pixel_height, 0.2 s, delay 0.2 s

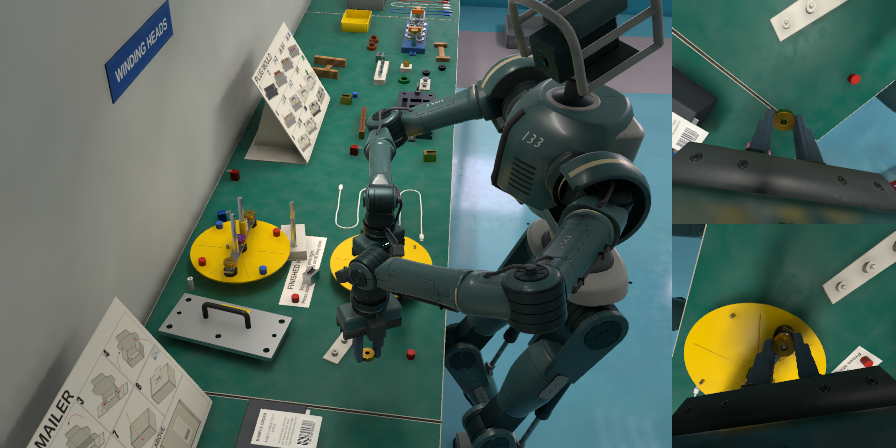R 91 1056 1207, 0 100 0, -80 0 -60, 25. L 59 1013 938, 0 100 0, 94 0 34, 26. Base. Camera 1135, 0 60 80, 100 0 0

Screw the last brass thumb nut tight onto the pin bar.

R376275080499505500510 L367352122500500500475 B500500500
